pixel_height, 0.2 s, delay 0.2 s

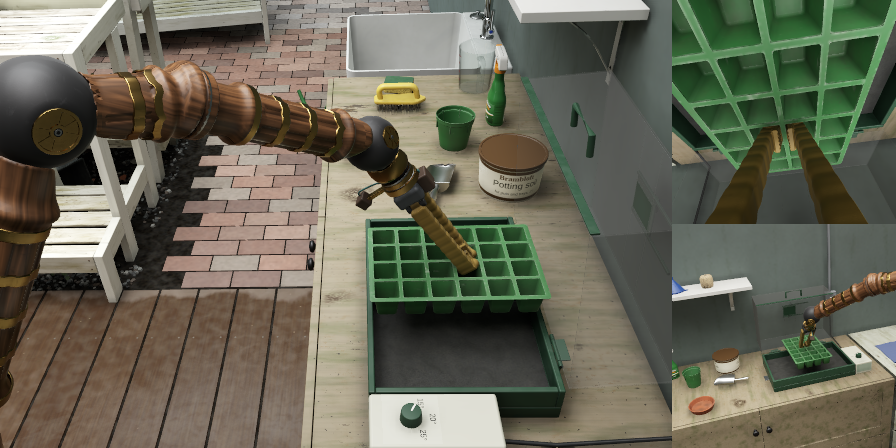R 218 854 981, 57 82 -1, 2 0 100, 7. Camera 983, -2 61 79, 100 4 0

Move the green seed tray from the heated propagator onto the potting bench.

R446233144500476500498
